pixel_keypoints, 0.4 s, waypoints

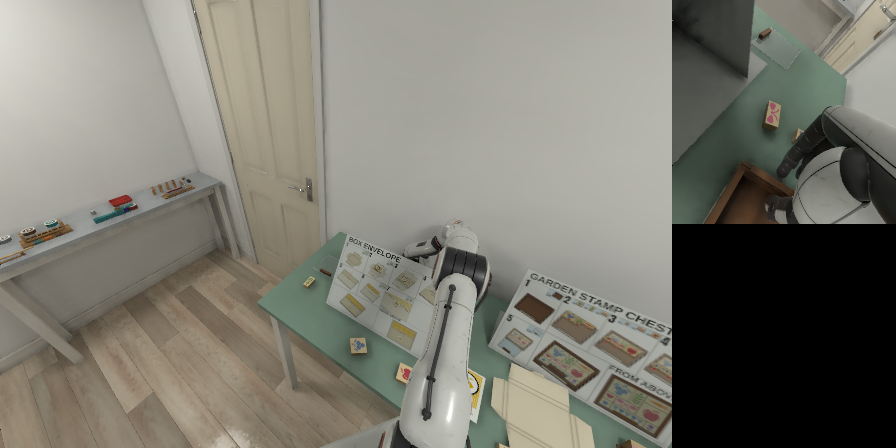R 346 228 1088, 10 86 51, -80 -23 55, 13, tips 21 42 177, 23 91 178, 7 62 116, -14 57 94, -30 56 85. Base. Camera 845, 0 -82 -57

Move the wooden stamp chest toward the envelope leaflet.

R578543500579576504575573497t500505500i500497500m502500489r500500500l500500500 B500500500
